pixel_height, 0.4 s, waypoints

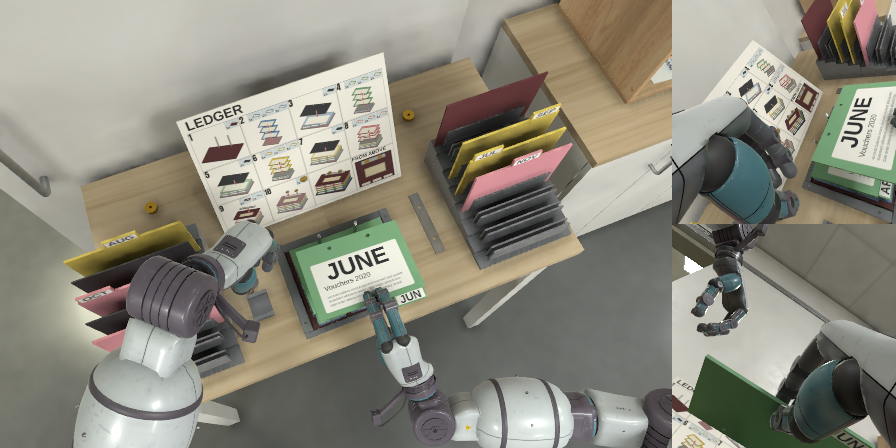R 63 981 242, -39 4 92, -5 -100 2, 0, tips 21 48 154, 28 67 154, 5 67 153. L -138 857 262, 0 100 0, -38 0 -93, 13, tips 21 -41 153, 33 -75 154, 9 -75 155. Base. Camera 1114, -1 93 38, 100 1 0

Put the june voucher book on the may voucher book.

R362280126497496495500t504529488i501481492m502490495 L255270257500500500501t500500500 B500500500
